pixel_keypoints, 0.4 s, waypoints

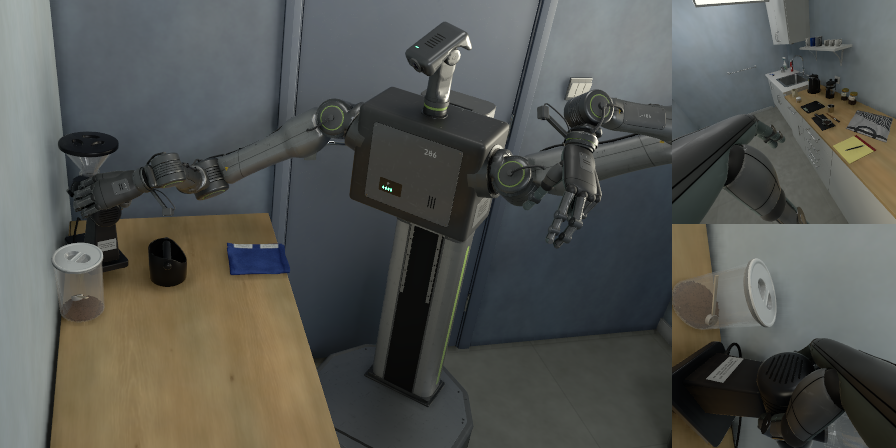R -624 -40 2008, -58 25 78, -76 19 -62, 58, tips 29 17 148, 27 90 149, 6 96 149, -15 96 144, -33 91 130. L 414 -7 1538, -47 79 38, -17 -51 84, 114, tips 18 13 147, 28 -124 148, 8 -124 149, -12 -48 79, -26 -46 71. Camera 1300, 10 -84 -53

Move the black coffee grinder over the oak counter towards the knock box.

R282453497276468494253475499t493540490i498483497m499487497r500496500l500500500 L740421501692469501718520501t500500500i500500500m500500500r500500501l500500500
